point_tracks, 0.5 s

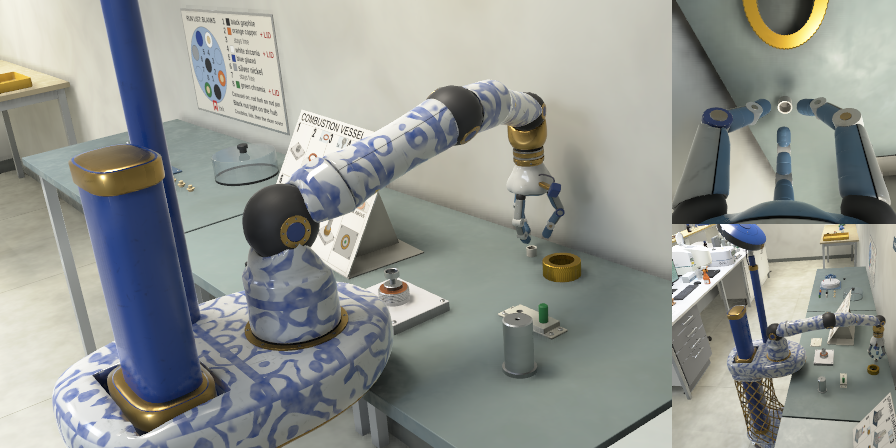R 399 16 1693, 13 93 35, -97 5 23, 35, tips 0 -26 147, 22 13 147, -22 12 147. Base. Camera 715, -12 -93 -35
0: (528.7, 175.0, 1.651)
1: (545.7, 230.3, 1.687)
2: (517.9, 231.6, 1.699)
3: (0.000, -0.026, 0.147)
4: (0.022, 0.013, 0.147)
5: (-0.022, 0.012, 0.147)
base: (0.000, 0.000, 0.000)

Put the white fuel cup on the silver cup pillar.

0: (527.0, 187.9, 1.666)
1: (542.2, 242.6, 1.702)
2: (518.1, 243.7, 1.713)
3: (0.000, -0.021, 0.147)
4: (0.018, 0.010, 0.147)
5: (-0.018, 0.011, 0.147)
